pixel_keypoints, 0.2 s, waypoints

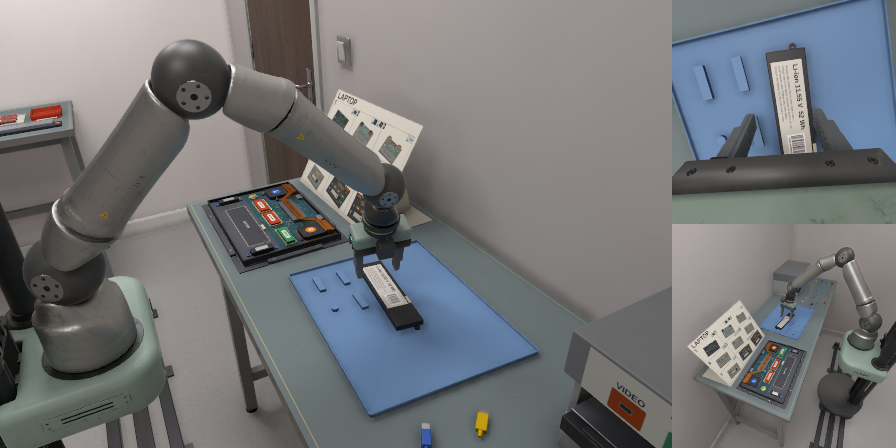R 85 88 1027, 2 69 72, 97 -20 17, 68. Base. Camera 648, -5 -87 -49

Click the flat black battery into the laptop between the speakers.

R558520494530584494569570500 B500500500
